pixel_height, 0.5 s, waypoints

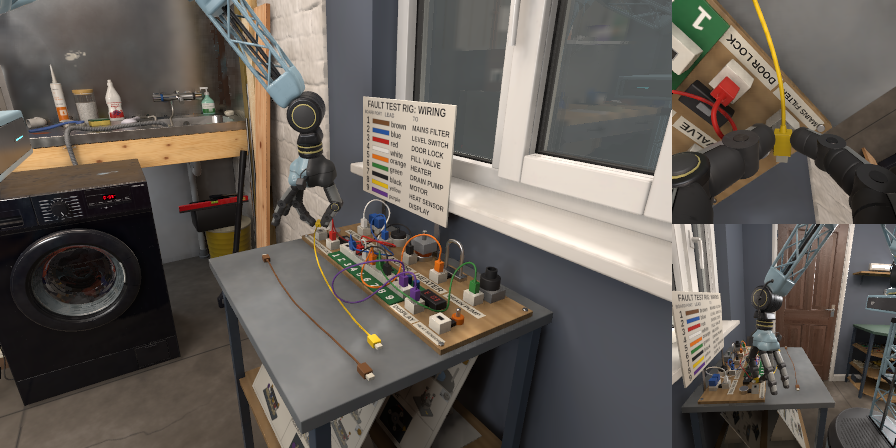R -57 372 1000, 5 99 13, -96 1 29, 12, tips 0 -20 176, 30 106 170, 0 15 178, -30 106 171. Base. Camera 447, -1 36 93, 100 2 0

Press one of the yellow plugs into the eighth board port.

R317224057501500501488t500504499i500500500m500496498r500500500 B500500500
